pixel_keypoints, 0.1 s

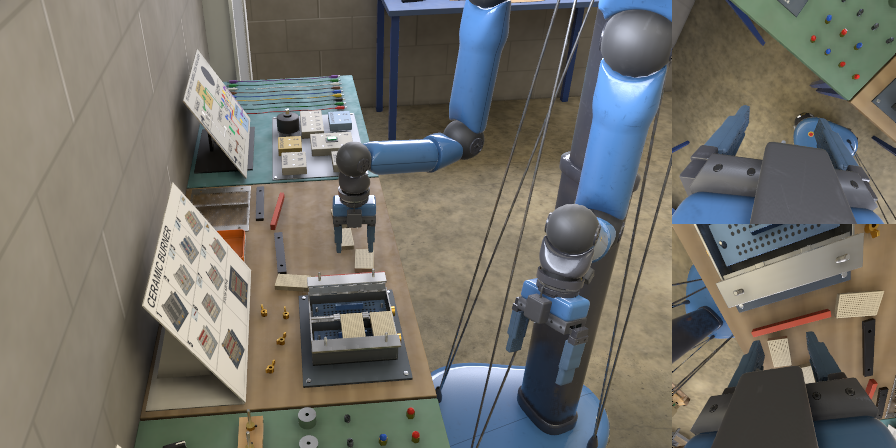R 43 50 1563, 3 84 54, -100 1 3, 62. L 325 216 1083, -13 94 32, -54 -34 77, 94. Base. Camera 1841, -2 -83 -56

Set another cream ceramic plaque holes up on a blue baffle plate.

R524463535540527534507527534 L718599500 B500500500
